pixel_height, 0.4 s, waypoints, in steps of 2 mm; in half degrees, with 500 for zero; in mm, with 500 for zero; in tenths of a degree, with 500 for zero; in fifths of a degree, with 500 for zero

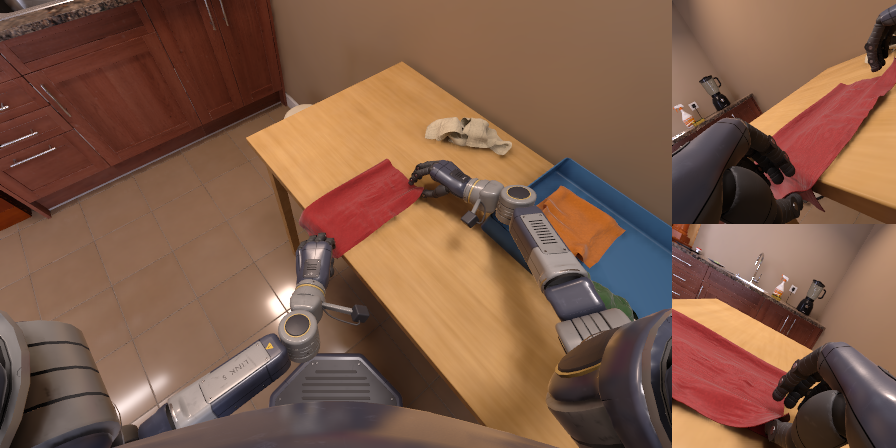R 215 636 483, -48 82 31, -49 -54 68, 18, tips 15 30 125, 21 63 125, 4 63 125, -13 63 121, -27 66 109. L -14 647 293, 18 83 52, 4 53 -85, 18, tips 15 -31 124, 21 -63 126, 4 -63 125, -12 -63 122, -28 -66 109. Base. Head 0 60. Camera 1521, 0 87 50, 100 0 0

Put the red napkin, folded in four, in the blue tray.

R418186443500500500505t500497500i500504500m500503500r500503500l499503500 L329254437501500500505t500503500i500497500m500497500r500497500l500497500
